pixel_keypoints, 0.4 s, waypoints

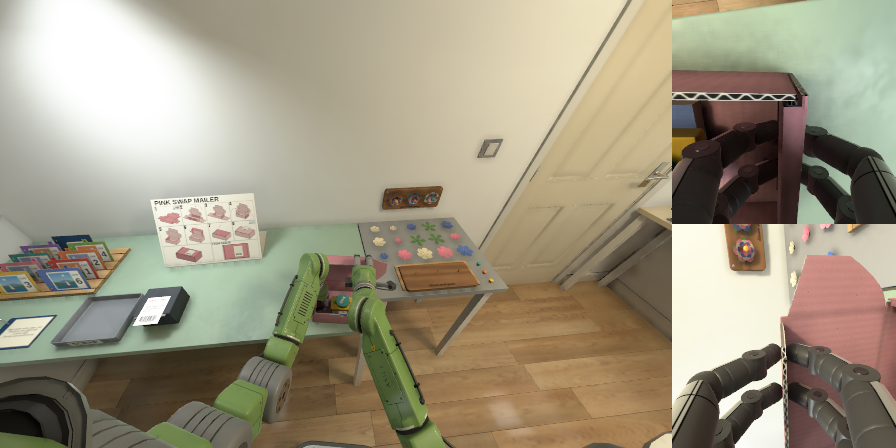R 86 131 753, 6 -32 95, -3 95 32, 1, tips 18 -8 147, 18 9 147, -18 9 146, -18 -8 146. L -78 304 847, -5 70 71, -100 -7 1, 3, tips 18 9 146, 18 -10 144, -18 -9 145, -18 10 146. Base. Camera 800, 0 -76 -65

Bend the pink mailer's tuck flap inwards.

R527577481525545489524565490t500488500i500511500m500512500r500488500 L478595503474619502483619502t500501500i500499500m500499500r500501500 B500500500
